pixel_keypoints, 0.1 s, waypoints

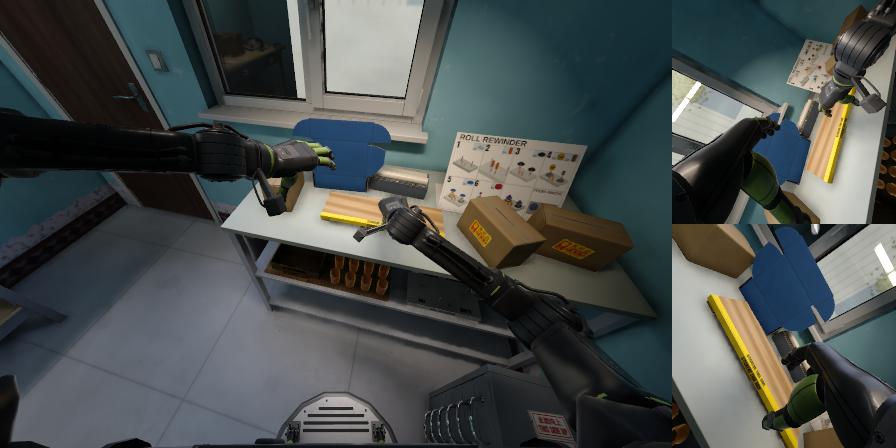R 165 -6 695, 26 40 88, -18 -88 45, 79, tips 15 0 125, 23 95 127, 6 92 126, -11 38 83, -20 36 68. L -65 -95 520, 5 28 96, -78 61 -14, 96, tips 15 23 117, 21 -117 118, 4 -117 119, -13 -118 115, -28 -115 95. Base. Head 0 46. Camera 631, 0 -70 -72

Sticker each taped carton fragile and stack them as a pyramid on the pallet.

R550468500557521494546472505t500488498i498511498m498514499r498560540l492552539 L459392498t500500500i500500500m500500500r500500500l500500500 B500500500
